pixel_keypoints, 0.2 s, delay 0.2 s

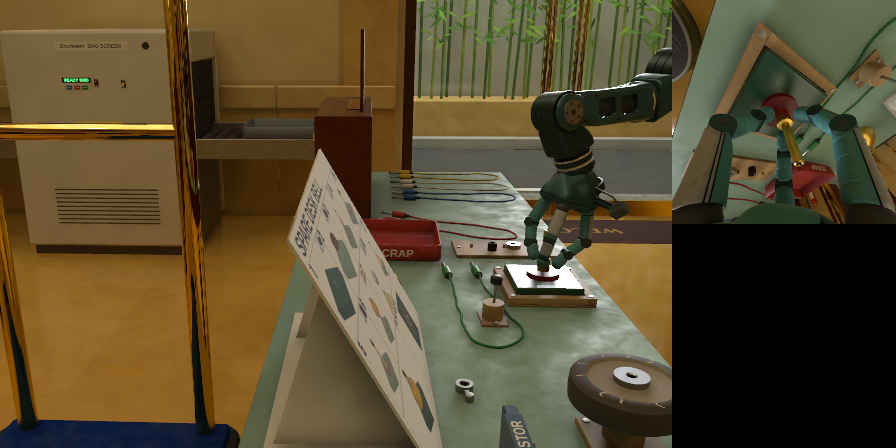R 354 55 1111, -28 92 27, -96 -25 -13, 28, tips 0 -22 153, 19 11 152, -19 11 153. Base. Camera 1323, 0 -96 -29

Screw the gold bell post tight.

R720443523711547518702547484t500500500i500500500m500500500 B500500500
